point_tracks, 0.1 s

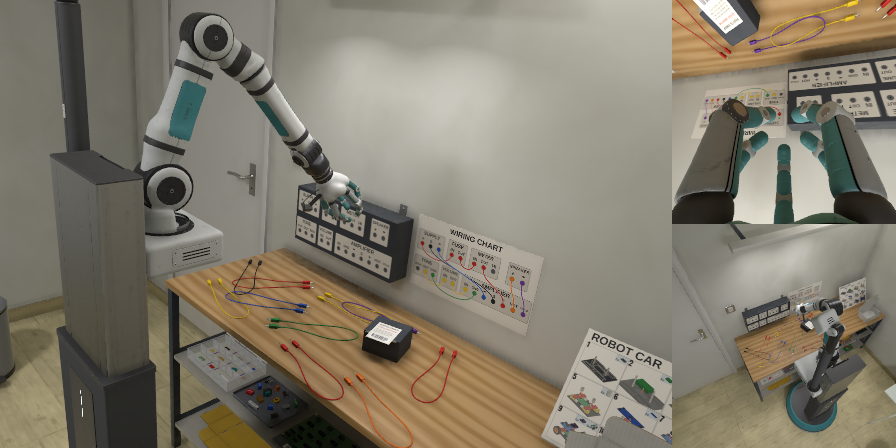R 42 -39 1647, 49 64 59, 23 -75 62, 43, tips 0 -30 146, 28 -9 147, 17 24 146, -17 24 146, -28 -9 147. Base. Camera 1688, 9 -94 -34
0: (329.0, 183.0, 1.576)
1: (346.5, 217.7, 1.628)
2: (350.9, 202.4, 1.667)
3: (0.000, -0.030, 0.146)
4: (0.028, -0.009, 0.147)
5: (0.017, 0.024, 0.146)
6: (-0.017, 0.024, 0.146)
7: (-0.028, -0.009, 0.147)
base: (0.000, 0.000, 0.000)

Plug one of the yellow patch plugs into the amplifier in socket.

0: (327.5, 186.4, 1.589)
1: (345.4, 221.1, 1.638)
2: (350.6, 205.8, 1.676)
5: (0.017, 0.024, 0.147)
6: (-0.018, 0.023, 0.147)
7: (-0.027, -0.009, 0.147)
